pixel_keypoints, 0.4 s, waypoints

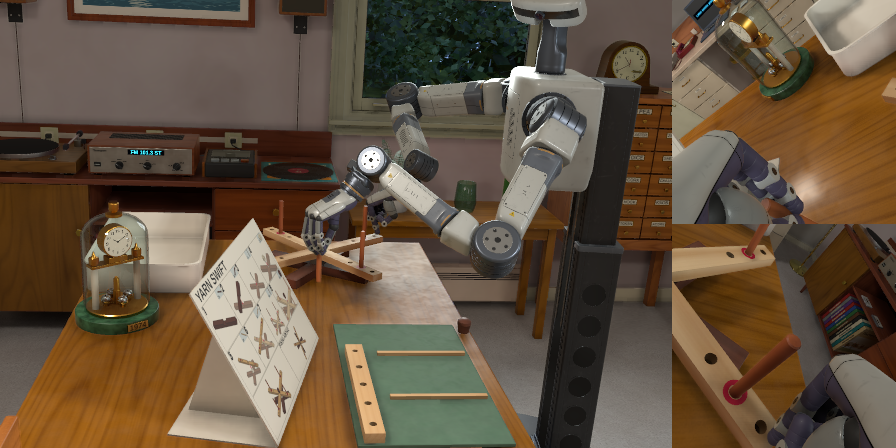R 116 17 2184, -4 95 31, -88 -18 44, 0, tips 21 44 81, 17 47 124, 7 44 75, -10 40 66, -23 38 60. L -37 52 1773, -9 96 25, 96 2 27, 0, tips 16 -38 124, 21 -51 126, 4 -56 126, -13 -48 122, -28 -50 109. Base. Camera 747, 5 -95 -30

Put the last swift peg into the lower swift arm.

R544445500544509500538507500t500500500i500500500m500500500r500500500l500500501 L450432560449505559443505561t500489497i499505498m501505497r500500500l500500500 B500500500
